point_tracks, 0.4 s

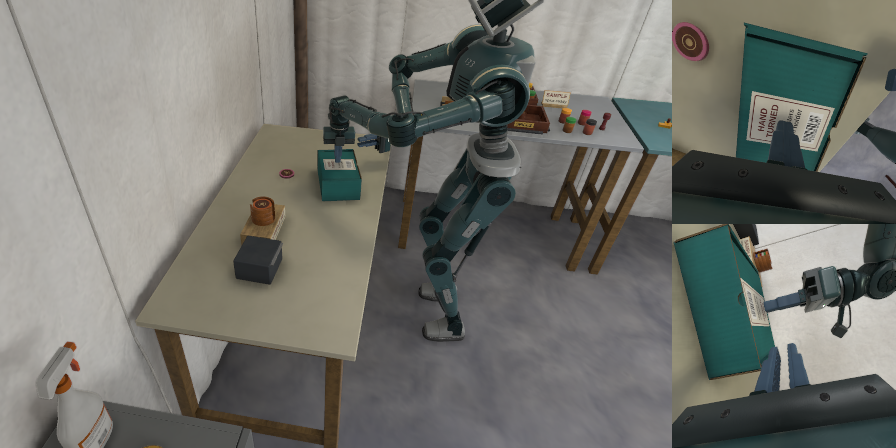R 96 -314 1823, -91 24 -33, 1 -78 -62, 12. L 7 -241 1757, -4 78 62, 100 -2 10, 0. Base. Camera 1011, 3 -78 -62
0: (387.6, 135.2, 1.863)
1: (360.0, 144.7, 1.833)
2: (360.4, 137.3, 1.813)
10: (338.3, 128.2, 1.682)
11: (339.5, 157.7, 1.758)
12: (334.1, 157.7, 1.756)
base: (0.000, 0.000, 0.000)

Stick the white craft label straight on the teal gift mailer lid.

0: (386.7, 128.0, 1.888)
1: (359.3, 140.4, 1.867)
2: (360.0, 126.5, 1.830)
10: (339.7, 132.9, 1.695)
11: (340.9, 162.0, 1.770)
12: (335.6, 162.0, 1.768)
